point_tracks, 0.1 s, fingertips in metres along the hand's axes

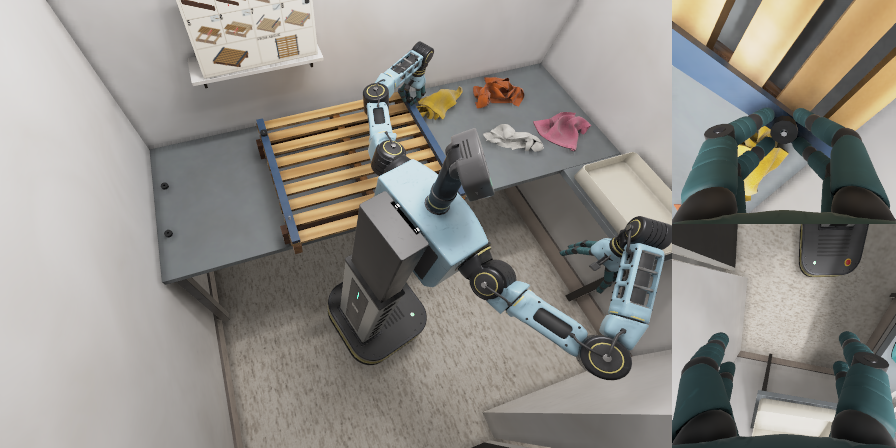R 721 125 1002, -2 47 88, -53 -75 39, 112, tips 19 -66 131, 19 66 131, -19 66 131, -19 -66 131. L 329 -555 1541, -2 48 88, -83 -50 25, 19, tips 18 17 131, 19 -18 132, -19 -18 131, -19 18 132. Base. Camera 1245, 2 -47 -88
0: (615.8, 249.6, 0.896)
1: (604.5, 285.2, 0.976)
2: (567.4, 248.5, 1.028)
3 thumb: (0.019, -0.066, 0.131)
4 index: (0.019, 0.066, 0.131)
5 middle: (-0.019, 0.066, 0.131)
6 ring: (-0.019, -0.066, 0.131)
10: (415.5, 74.4, 1.435)
11: (405.6, 95.7, 1.546)
12: (413.3, 99.3, 1.536)
13 thumb: (0.018, 0.017, 0.131)
14 index: (0.019, -0.018, 0.132)
15 middle: (-0.019, -0.018, 0.131)
16 ring: (-0.019, 0.018, 0.132)
base: (0.000, 0.000, 0.000)

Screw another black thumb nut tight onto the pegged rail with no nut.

0: (615.9, 249.6, 0.896)
1: (604.5, 285.2, 0.976)
2: (567.4, 248.5, 1.028)
10: (415.6, 74.6, 1.435)
11: (405.4, 96.3, 1.544)
12: (413.7, 98.7, 1.538)
14 index: (0.019, -0.017, 0.132)
16 ring: (-0.019, 0.017, 0.131)
